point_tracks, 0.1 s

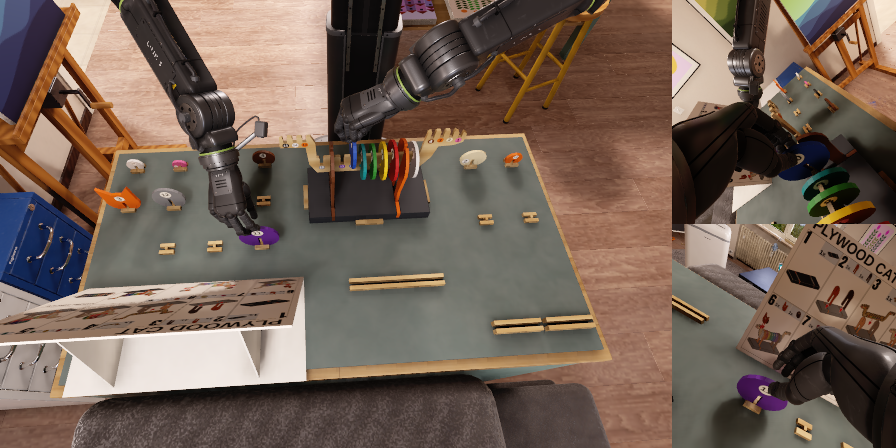R -155 -6 671, 22 52 83, 3 84 -54, 15, tips 12 26 105, 20 53 106, 5 53 105, -8 34 55, -18 33 50. L 31 -157 640, -12 45 88, 99 -1 14, 1, tips 12 -32 104, 20 -46 105, 6 -46 105, -9 -35 47, -18 -35 43. Base. Camera 710, 1 -46 -89
0: (220.5, 179.7, 0.572)
1: (252.5, 211.9, 0.680)
2: (250.8, 227.6, 0.662)
3: (0.012, 0.026, 0.105)
4: (0.020, 0.053, 0.106)
5: (0.005, 0.053, 0.105)
6: (-0.008, 0.034, 0.055)
7: (-0.018, 0.033, 0.050)
10: (365.7, 79.6, 0.534)
11: (358.6, 134.2, 0.641)
12: (346.8, 133.9, 0.638)
13: (0.012, -0.032, 0.104)
14: (0.020, -0.046, 0.105)
15: (0.006, -0.046, 0.105)
16: (-0.009, -0.035, 0.047)
17: (-0.018, -0.035, 0.043)
base: (0.000, 0.000, 0.000)

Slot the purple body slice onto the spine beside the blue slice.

0: (220.6, 179.7, 0.572)
1: (252.6, 211.9, 0.680)
2: (250.9, 227.6, 0.661)
7: (-0.018, 0.033, 0.049)
10: (365.3, 83.2, 0.540)
11: (357.9, 136.8, 0.647)
12: (346.9, 136.5, 0.644)
13: (0.014, -0.044, 0.100)
14: (0.018, -0.038, 0.102)
15: (0.005, -0.040, 0.103)
16: (-0.009, -0.036, 0.047)
